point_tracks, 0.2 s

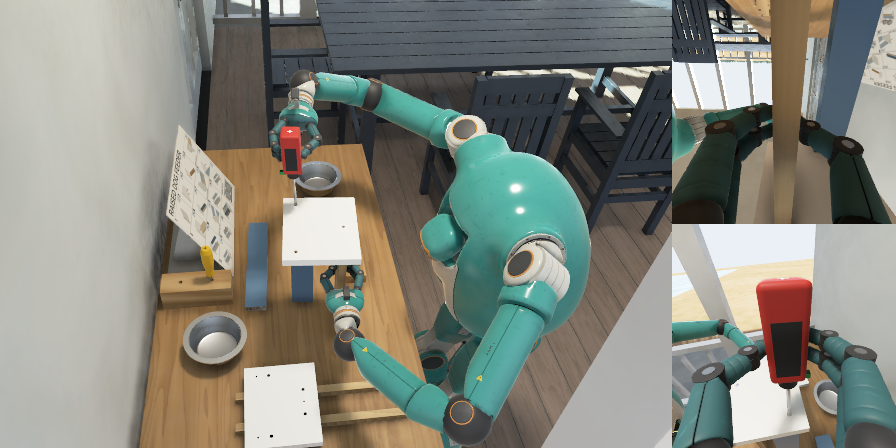R -96 -160 1285, -7 80 -60, -100 -5 5, 35, tips 0 -24 144, 12 28 147, -12 28 147. L 13 106 1426, -7 -67 74, -100 0 -10, 11, tips 0 15 145, 12 -14 146, -12 -13 146. Base. Camera 1283, 4 -73 -68
0: (298.0, 115.1, 1.357)
1: (304.4, 152.3, 1.284)
2: (280.1, 151.2, 1.287)
3: (0.000, -0.024, 0.144)
4: (0.012, 0.028, 0.147)
5: (-0.012, 0.028, 0.147)
10: (344.3, 303.2, 1.337)
11: (334.0, 265.9, 1.424)
12: (346.5, 265.8, 1.427)
13: (0.000, 0.015, 0.145)
14: (0.012, -0.014, 0.146)
15: (-0.012, -0.013, 0.146)
base: (0.000, 0.000, 0.000)

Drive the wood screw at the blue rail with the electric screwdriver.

0: (297.6, 118.7, 1.364)
1: (300.0, 156.5, 1.292)
2: (282.4, 155.6, 1.295)
3: (0.000, 0.013, 0.124)
4: (0.012, -0.005, 0.134)
5: (-0.012, -0.006, 0.133)
10: (344.0, 302.8, 1.337)
11: (335.9, 265.6, 1.425)
12: (344.0, 265.6, 1.427)
13: (0.000, -0.020, 0.125)
14: (0.012, 0.019, 0.124)
15: (-0.012, 0.013, 0.133)
